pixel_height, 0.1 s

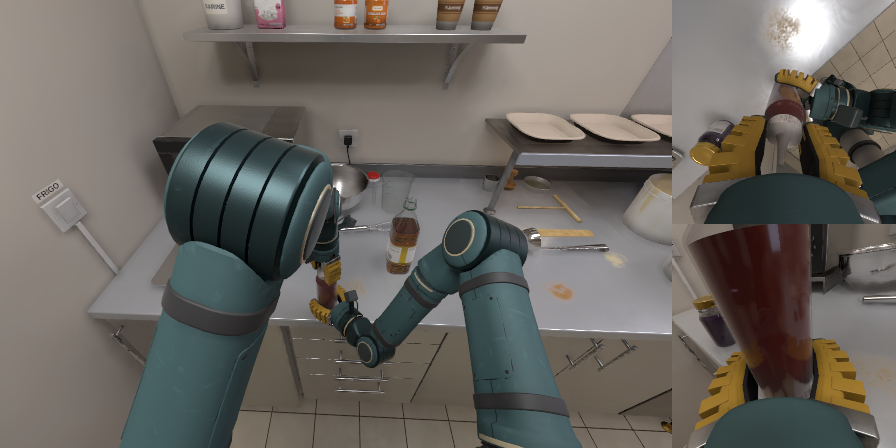R -29 651 441, -60 17 78, 79 0 61, 51. L -27 521 434, 1 100 0, 57 -1 -82, 34. Camera 714, 0 65 76, 100 0 0

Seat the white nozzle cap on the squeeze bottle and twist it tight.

R325297062500500499490 L324271190500500500488
